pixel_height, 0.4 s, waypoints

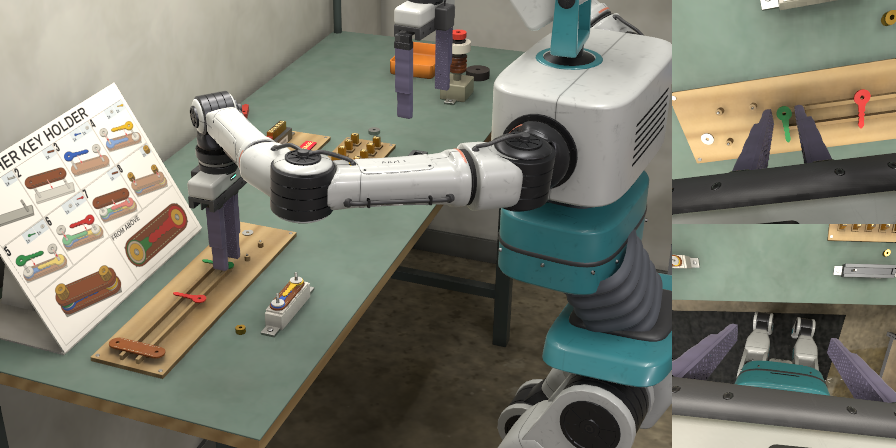R 128 697 1736, 0 100 0, 50 0 86, 128. L -206 928 1618, 0 100 0, -40 0 -92, 31. Base. Camera 963, -1 47 88, 100 3 0

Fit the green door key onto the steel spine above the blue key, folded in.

L226259028500500500485 B500500500
